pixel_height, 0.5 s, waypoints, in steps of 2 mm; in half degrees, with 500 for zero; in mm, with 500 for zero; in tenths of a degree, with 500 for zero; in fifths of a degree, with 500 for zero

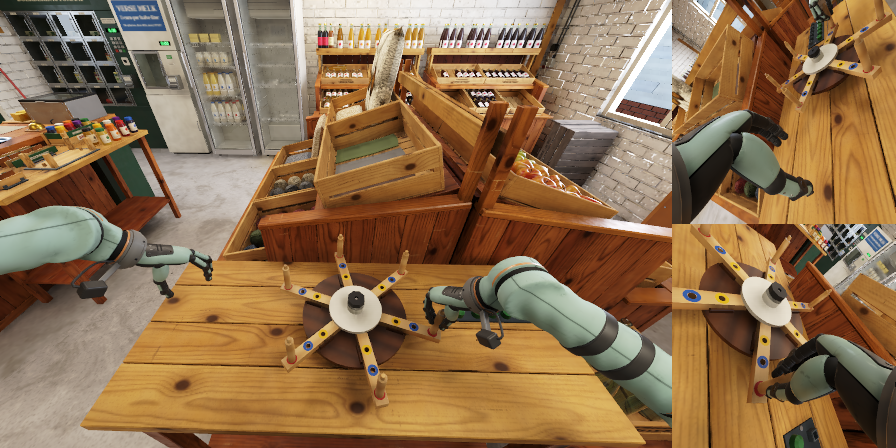R 211 478 287, 4 100 -6, -63 7 77, 8, tips 12 27 106, 18 47 105, 3 48 105. L -298 400 323, 0 100 0, -78 0 -62, 58, tips 13 -3 105, 18 -75 105, 3 -75 105. Base. Head 1 32. Camera 1412, 0 61 79, 100 0 0

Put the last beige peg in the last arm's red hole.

R434322463500500500492t499505499i500502500m500501500 L188283506500500500501t500500500i500500500m500500501 B500500500
